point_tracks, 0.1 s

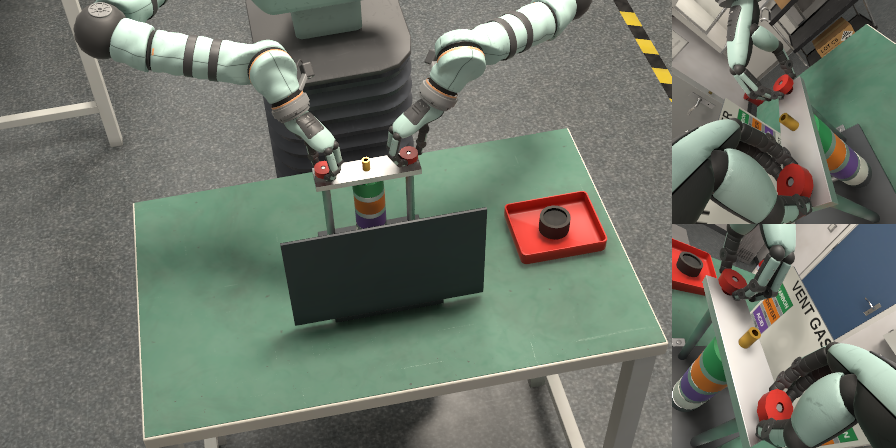R -20 -96 1771, 7 66 75, 68 52 -52, 23, tips 12 20 104, 20 55 105, 4 56 105. L 126 -121 1777, 8 66 75, 85 -44 30, 22, tips 12 -20 104, 19 -56 105, 4 -55 105. Base. Camera 1479, -8 -66 -75
0: (317.0, 115.6, 1.681)
1: (314.7, 161.0, 1.782)
2: (331.6, 173.1, 1.759)
3: (0.012, 0.020, 0.104)
4: (0.020, 0.055, 0.105)
5: (0.004, 0.056, 0.105)
10: (406.1, 101.2, 1.687)
11: (417.9, 148.2, 1.783)
12: (397.7, 158.3, 1.770)
13: (0.012, -0.020, 0.104)
14: (0.019, -0.056, 0.105)
15: (0.004, -0.055, 0.105)
base: (0.000, 0.000, 0.000)

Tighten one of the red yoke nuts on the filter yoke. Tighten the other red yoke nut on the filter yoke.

0: (318.1, 114.8, 1.681)
1: (320.2, 162.1, 1.778)
2: (327.2, 170.8, 1.763)
3: (0.021, 0.050, 0.092)
4: (0.017, 0.035, 0.097)
5: (0.004, 0.047, 0.102)
10: (405.5, 100.4, 1.688)
11: (415.2, 150.6, 1.779)
12: (400.1, 154.8, 1.775)
13: (0.016, -0.050, 0.093)
14: (0.017, -0.036, 0.097)
15: (0.004, -0.045, 0.101)
